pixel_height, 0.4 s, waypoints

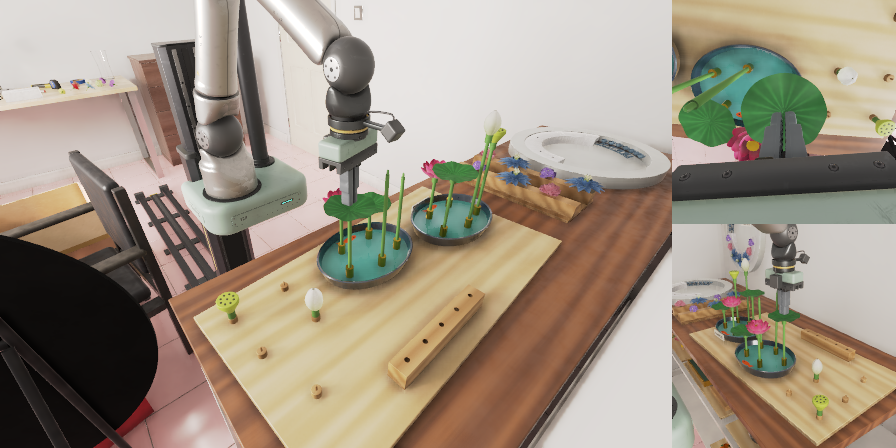R 17 307 536, 0 100 0, -61 0 -79, 3. Camera 532, -1 56 83, 100 3 0

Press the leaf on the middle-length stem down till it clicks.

R348198220500500500497
